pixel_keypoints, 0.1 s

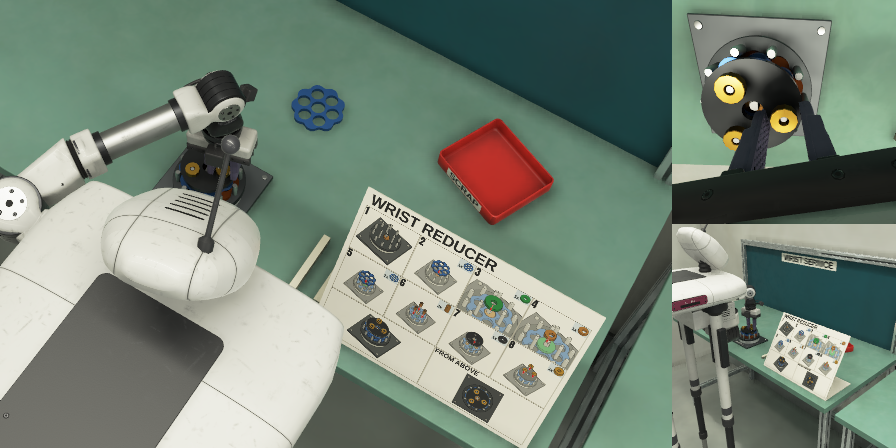R -198 -96 1962, -7 48 88, 96 27 -7, 31. Base. Camera 1791, 7 -47 -88

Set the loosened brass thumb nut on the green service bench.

R386361500381414499393419500 B500500500
